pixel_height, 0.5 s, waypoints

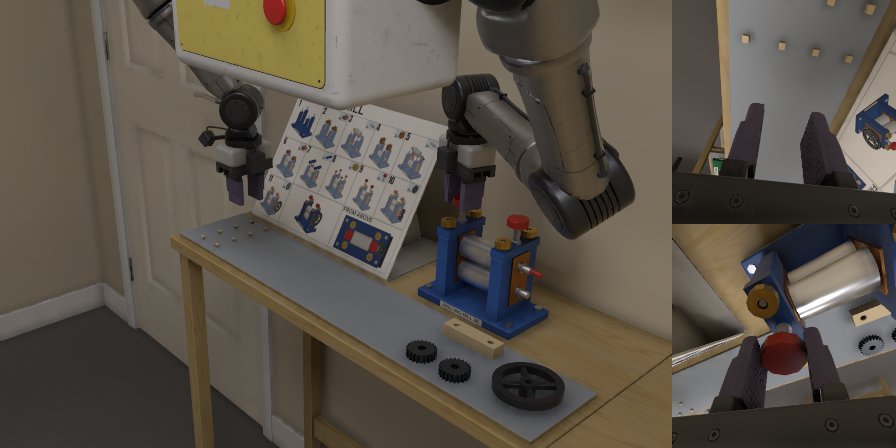R 216 483 1217, 0 100 0, 42 0 -91, 34. L -171 550 1400, 0 100 0, 75 0 66, 34. Base. Camera 668, 0 40 92, 100 -1 0

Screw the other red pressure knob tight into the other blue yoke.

R464197185500618499493 L245193118500500500500 B500500500
